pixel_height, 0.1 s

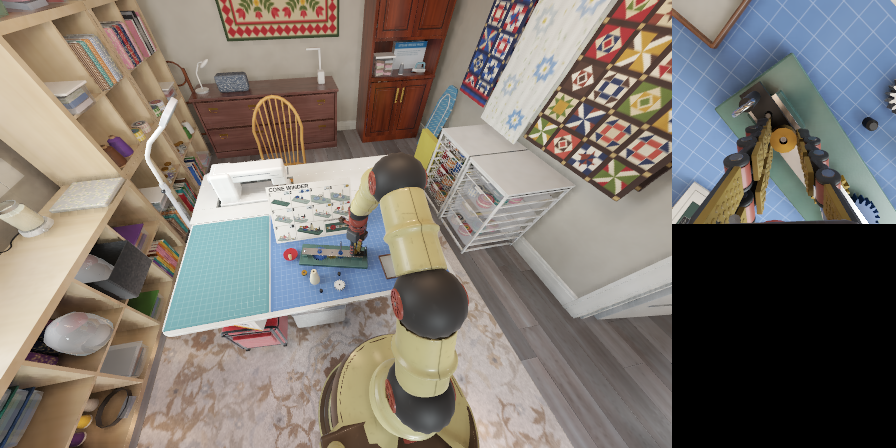R 90 906 592, 0 100 0, -59 0 -81, 25. Camera 988, 0 77 64, 100 0 0

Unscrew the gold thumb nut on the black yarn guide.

R354249082500439500494
